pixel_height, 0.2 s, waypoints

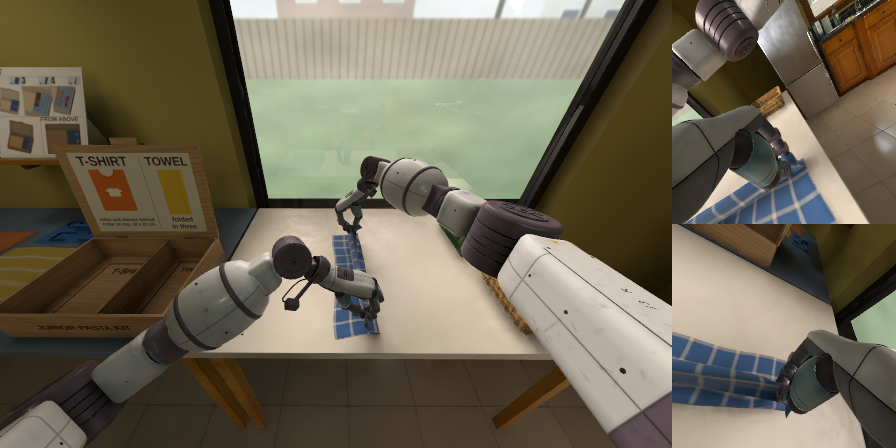R 62 520 718, 19 98 -6, -94 20 28, 0, tips 22 52 151, 30 69 154, 6 65 152. L 74 521 344, 28 96 0, -96 28 -1, 0, tips 21 -52 151, 31 -69 154, 6 -67 153. Base. Head 0 35. Camera 582, 0 57 82, 100 0 0

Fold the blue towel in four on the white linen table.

R352226066501500501500t502519492i500485494m500496498 L366311064500500502500t503482493i499515494m501505498 B500500500
